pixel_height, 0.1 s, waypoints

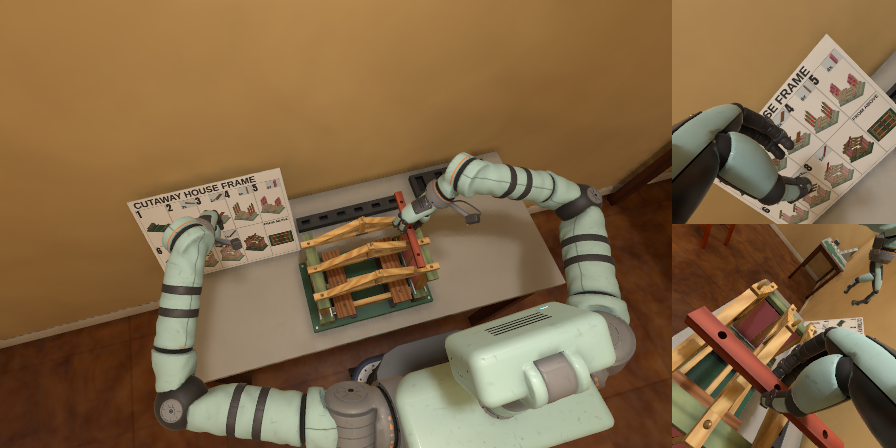R 162 847 381, 1 100 0, -97 1 -24, 13, tips 13 27 106, 18 52 106, 4 52 105. L -293 842 363, 1 100 -5, 21 -5 -98, 31, tips 13 -17 104, 18 -62 105, 3 -61 105. Base. Camera 1175, -2 91 42, 100 2 0

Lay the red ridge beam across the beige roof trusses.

R400228340500509501487t500517495i499490497m500491496 L218234333500500500501t500500500i500500499m500500500 B500500500
